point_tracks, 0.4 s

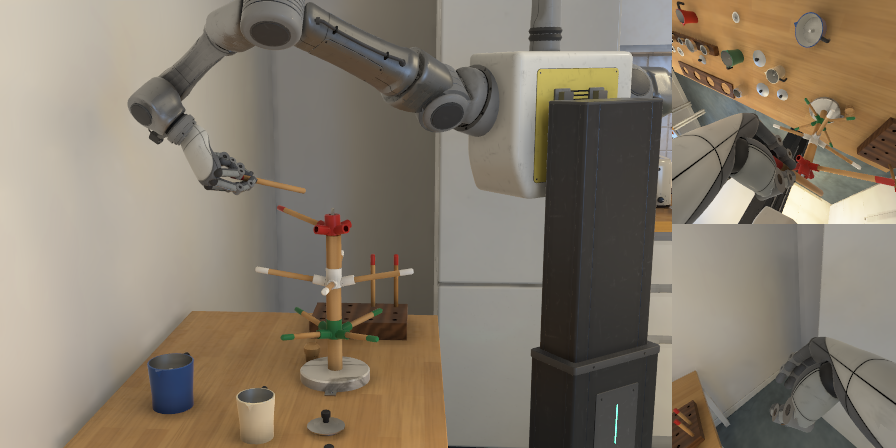R 574 -269 2127, -57 81 -11, -41 -17 90, 30, tips 15 28 134, 25 73 136, 7 74 135, -11 43 72. L -178 -91 1538, 81 19 55, -14 -85 51, 1, tips 17 -40 133, 25 -55 135, 6 -58 135, -11 -46 60. Base. Camera 647, -2 -98 -19
0: (565.5, 91.8, 2.140)
1: (547.9, 126.6, 2.104)
2: (536.2, 125.6, 2.149)
3: (0.015, 0.028, 0.134)
4: (0.025, 0.073, 0.136)
5: (0.007, 0.074, 0.135)
6: (-0.011, 0.043, 0.072)
10: (191.4, 163.8, 1.471)
11: (245.7, 173.6, 1.543)
12: (246.6, 182.1, 1.532)
13: (0.017, -0.040, 0.133)
14: (0.025, -0.055, 0.135)
15: (0.006, -0.058, 0.135)
16: (-0.011, -0.046, 0.060)
base: (0.000, 0.000, 0.000)

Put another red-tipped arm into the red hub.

0: (565.4, 91.8, 2.140)
1: (547.9, 126.6, 2.104)
2: (536.2, 125.6, 2.149)
10: (195.6, 204.2, 1.361)
11: (243.8, 206.4, 1.456)
12: (246.9, 215.4, 1.448)
13: (0.015, -0.051, 0.129)
14: (0.024, -0.050, 0.133)
15: (0.007, -0.052, 0.132)
